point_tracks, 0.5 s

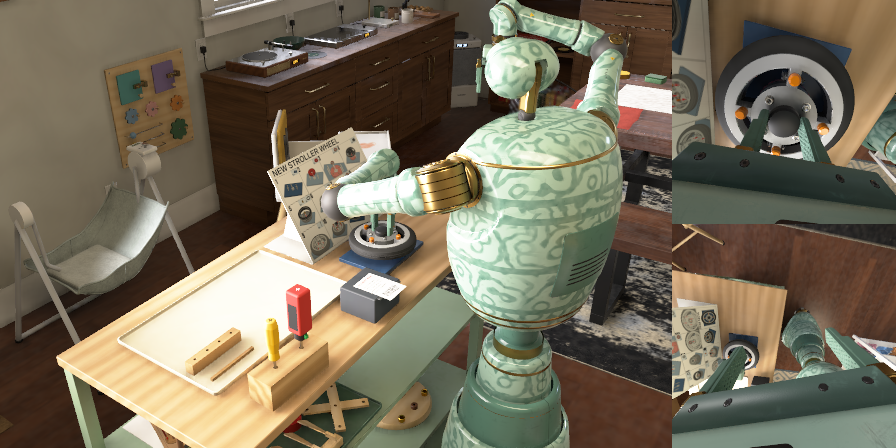R 472 -389 1960, 3 88 47, 97 9 -22, 110. L 137 15 2005, 2 88 47, 80 27 -53, 42. Base. Camera 1050, -3 -88 -47
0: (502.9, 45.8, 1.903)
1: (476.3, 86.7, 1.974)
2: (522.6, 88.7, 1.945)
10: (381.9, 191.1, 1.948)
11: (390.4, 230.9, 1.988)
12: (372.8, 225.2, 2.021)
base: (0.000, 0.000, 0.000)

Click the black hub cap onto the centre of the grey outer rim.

0: (502.9, 45.8, 1.903)
1: (476.2, 86.7, 1.975)
2: (522.6, 88.7, 1.945)
10: (382.1, 191.4, 1.948)
11: (391.7, 231.6, 1.986)
12: (371.2, 224.9, 2.024)
